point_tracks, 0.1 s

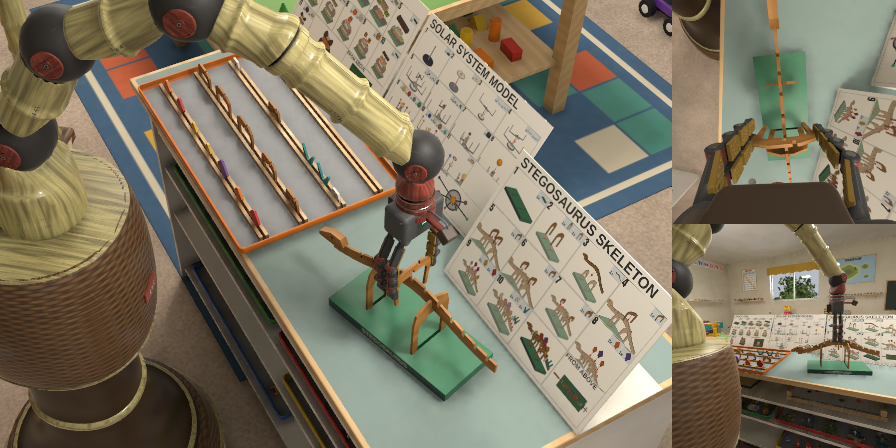R 129 84 1674, 1 68 73, 76 -48 44, 90. Camera 1466, -1 -67 -74
0: (412.0, 224.4, 1.586)
1: (385.5, 286.9, 1.650)
2: (431.2, 255.2, 1.698)

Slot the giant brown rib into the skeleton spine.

0: (412.2, 225.4, 1.588)
1: (388.0, 286.2, 1.654)
2: (429.3, 257.6, 1.698)
